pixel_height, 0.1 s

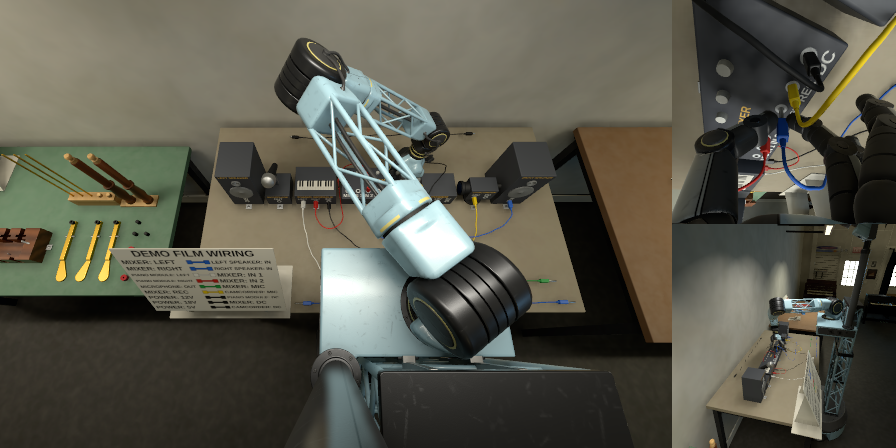R 216 1017 551, -28 94 -17, 33 -8 -94, 8, tips 0 -19 175, 30 94 176, 0 12 178, -30 94 176. Base. Head 0 69. Camera 1106, 0 93 36, 100 0 0

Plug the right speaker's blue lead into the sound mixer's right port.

R392186081500500500492t500513495i500500500m500479490r500500500 B500500500 E500499
